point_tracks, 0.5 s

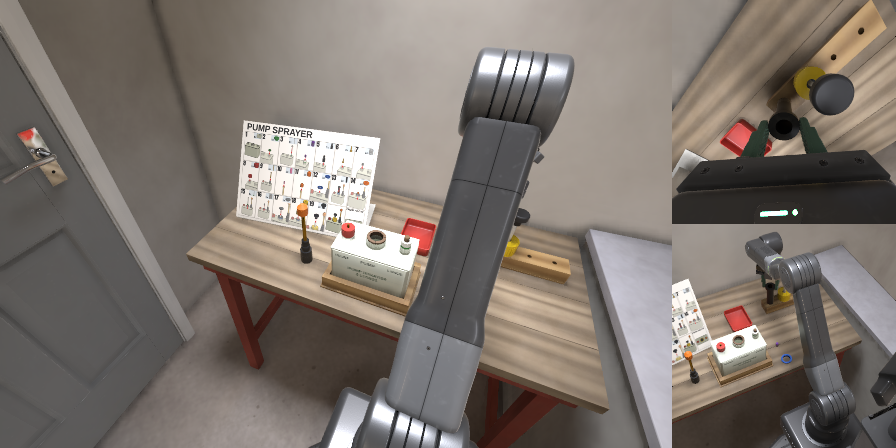R 392 -30 837, 0 76 66, 45 58 -67, 44. Base. Camera 676, 0 -75 -66
0: (503.0, 171.4, 0.759)
1: (477.9, 204.6, 0.859)
2: (497.0, 218.5, 0.816)
base: (0.000, 0.000, 0.000)

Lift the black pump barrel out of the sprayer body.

0: (499.1, 181.1, 0.777)
1: (476.4, 213.6, 0.873)
2: (492.0, 225.4, 0.837)
base: (0.000, 0.000, 0.001)
